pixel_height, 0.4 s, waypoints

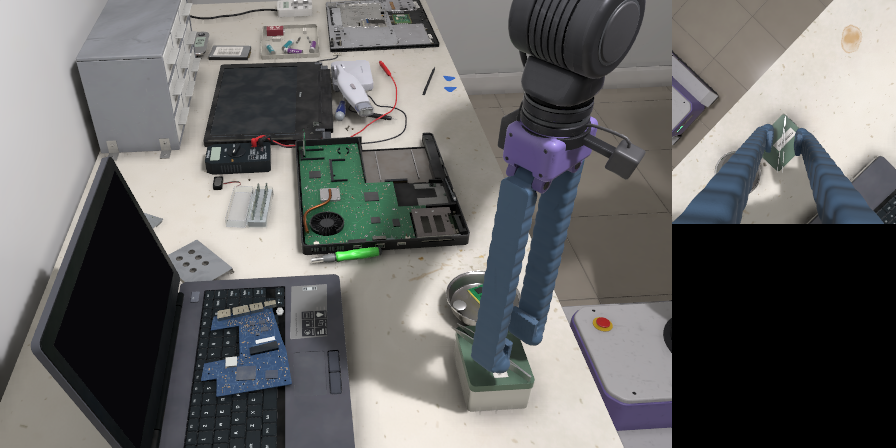R 204 642 578, 0 100 1, -76 1 -65, 40. Camera 748, -1 62 78, 100 2 0

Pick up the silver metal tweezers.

R504346084499498500484
